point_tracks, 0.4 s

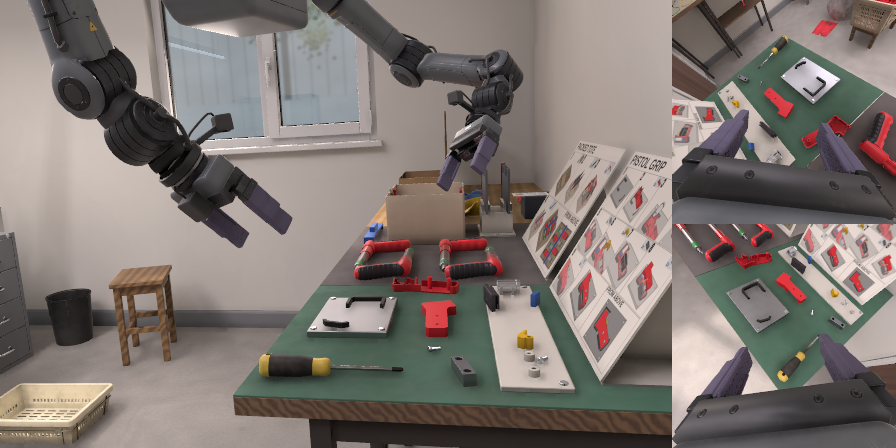R -110 7 824, 66 60 46, 68 -21 -70, 94. L 243 -96 1122, -42 79 -45, -45 25 86, 94. Base. Camera 350, -6 -98 -17
0: (193.6, 174.9, 0.769)
1: (235.7, 235.8, 0.864)
2: (282.6, 219.9, 0.784)
10: (478.4, 129.5, 1.176)
11: (441.9, 182.7, 1.171)
12: (479.2, 163.7, 1.073)
base: (0.000, 0.000, 0.000)

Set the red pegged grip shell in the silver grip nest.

0: (193.1, 175.1, 0.769)
1: (235.2, 235.9, 0.865)
2: (282.0, 220.1, 0.785)
10: (477.9, 129.7, 1.177)
11: (441.4, 182.9, 1.172)
12: (478.6, 163.9, 1.074)
base: (0.049, -0.074, -0.062)
